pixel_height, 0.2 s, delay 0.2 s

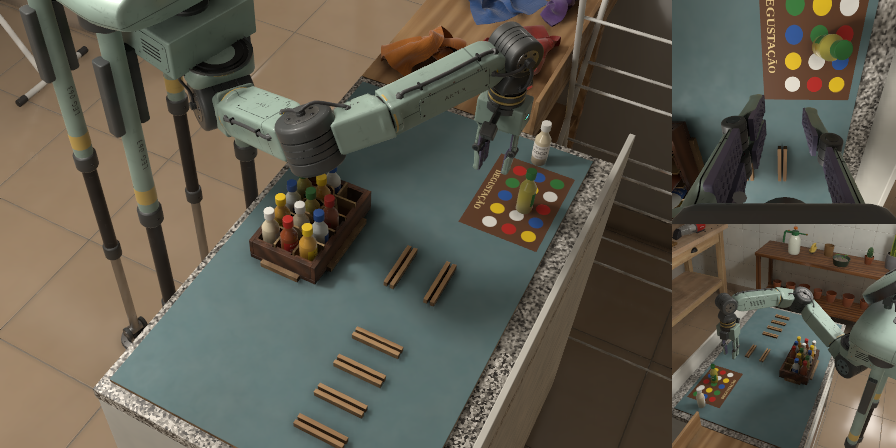R 282 1110 1157, -1 100 0, 87 1 -49, 36. Base. Camera 1273, 0 74 67, 100 0 0

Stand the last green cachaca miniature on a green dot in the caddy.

R533156150500500499500 B500500500
